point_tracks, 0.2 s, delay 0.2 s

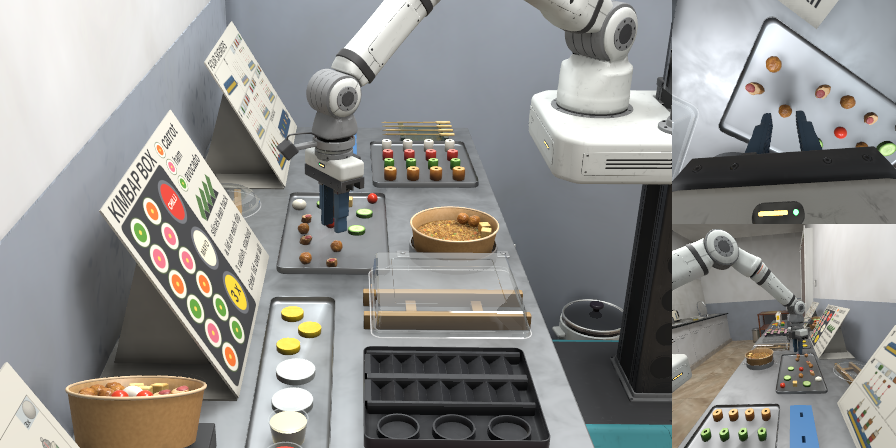R -4 -5 1512, 0 92 40, -56 -33 76, 30. Base. Camera 664, 0 -92 -40
0: (332.9, 153.7, 1.465)
1: (341.2, 225.1, 1.494)
2: (324.9, 215.6, 1.531)
base: (0.000, 0.000, 0.000)

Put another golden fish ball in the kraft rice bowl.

0: (330.3, 162.0, 1.468)
1: (338.2, 233.1, 1.497)
2: (321.7, 223.3, 1.534)
